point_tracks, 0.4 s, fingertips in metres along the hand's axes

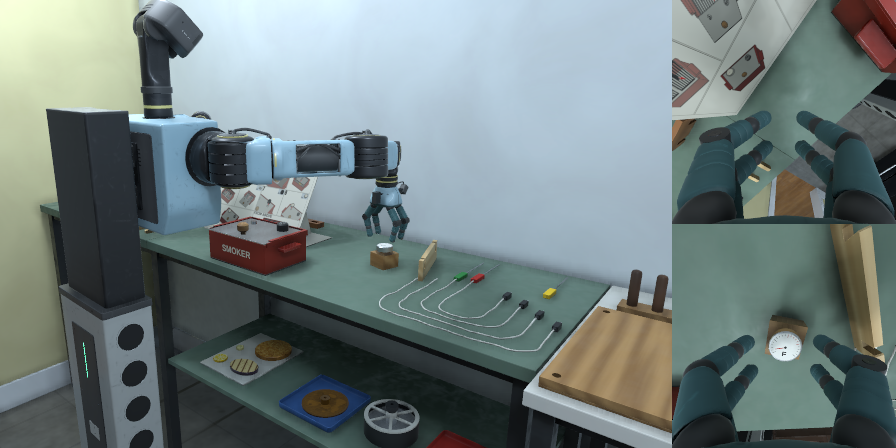R 136 25 1475, 0 96 26, 73 18 -65, 60, tips 19 -38 131, 19 38 131, -19 38 131, -19 -38 131. L -420 -103 1712, -1 97 26, -1 26 -97, 25, tips 19 21 131, 19 -21 131, -19 -21 131, -19 21 131. Base. Camera 502, 1 -97 -26
0: (385.4, 189.5, 1.443)
1: (372.8, 229.4, 1.501)
2: (396.0, 234.9, 1.449)
3 thumb: (0.019, -0.038, 0.131)
4 index: (0.019, 0.038, 0.131)
5 middle: (-0.019, 0.038, 0.131)
6 ring: (-0.019, -0.038, 0.131)
10: (201.7, 153.5, 1.680)
11: (202.1, 192.4, 1.690)
12: (205.6, 189.6, 1.733)
13 thumb: (0.019, 0.021, 0.131)
14 index: (0.019, -0.021, 0.131)
15 middle: (-0.019, -0.021, 0.131)
16 ring: (-0.019, 0.021, 0.131)
base: (0.000, 0.000, 0.000)

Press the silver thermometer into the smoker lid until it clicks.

0: (385.4, 189.4, 1.443)
1: (372.8, 229.3, 1.501)
2: (396.0, 235.0, 1.449)
6 ring: (-0.019, -0.038, 0.132)
10: (202.1, 153.8, 1.680)
11: (202.4, 192.7, 1.689)
12: (206.0, 189.8, 1.733)
15 middle: (-0.019, -0.021, 0.130)
